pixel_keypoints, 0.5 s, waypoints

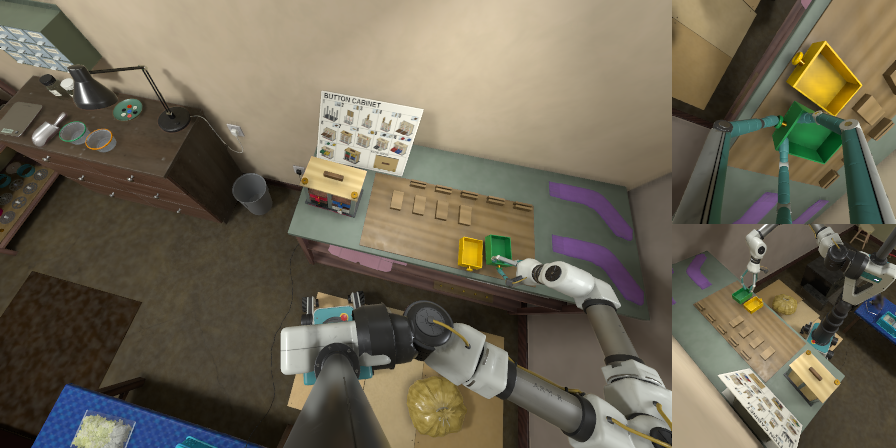R 633 162 959, 6 5 100, 13 -99 4, 31, tips 0 -16 201, 21 13 199, -22 12 200. Base. Camera 1031, -1 -35 -93

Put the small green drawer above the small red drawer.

R683492359661503378656488378t500513496i498490498m502490498 B500500500
